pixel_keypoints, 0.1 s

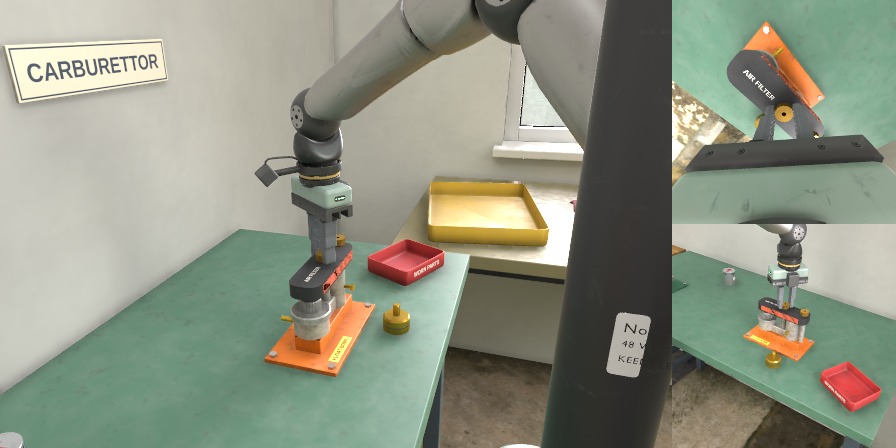R -21 46 815, 3 93 36, -54 -28 79, 25. Camera 482, -3 -93 -36

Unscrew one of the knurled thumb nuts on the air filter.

R483435500491542517481539485
